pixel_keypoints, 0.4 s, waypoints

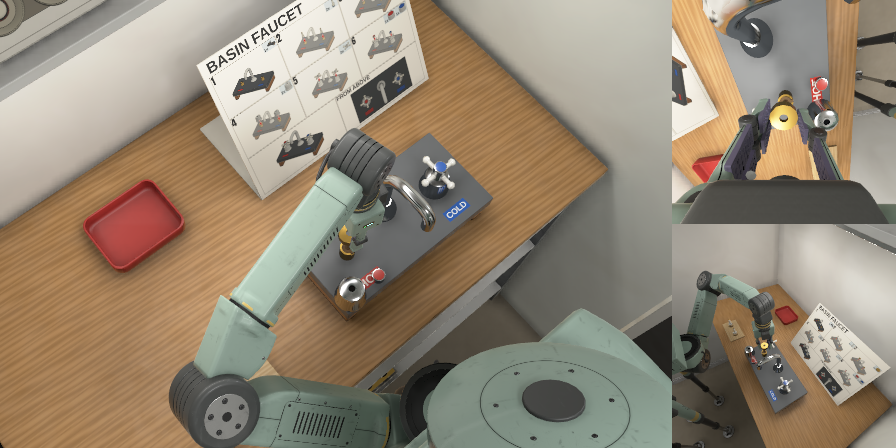R 22 12 1256, -5 38 92, 46 83 -32, 34. Base. Camera 1328, 5 -38 -92

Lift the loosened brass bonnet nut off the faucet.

R510417530508447527502482528 B500500500
